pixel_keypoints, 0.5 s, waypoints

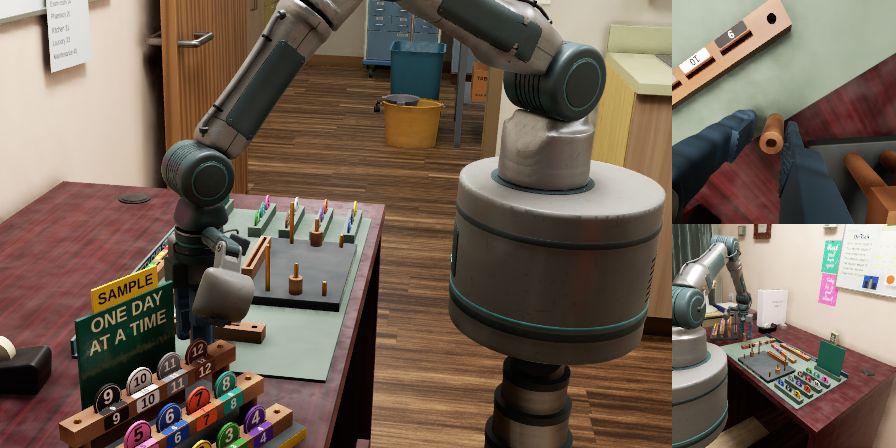R -187 167 1179, -3 94 34, 54 31 -79, 31. Base. Camera 616, 3 -94 -35

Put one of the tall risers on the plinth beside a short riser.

R365547502364662492370671512 B500500500
